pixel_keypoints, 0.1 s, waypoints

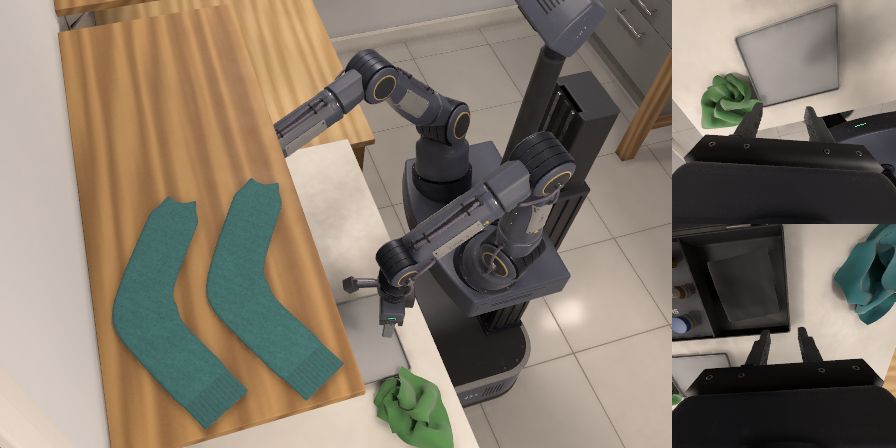R -197 1 1598, -12 59 80, -30 -79 54, 39. L 110 199 1468, -3 57 82, 5 -82 57, 60. Base. Camera 1466, 3 -57 -82

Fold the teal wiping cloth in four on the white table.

R416448502417511502411481502 L556597501551613501550664501 B500500500
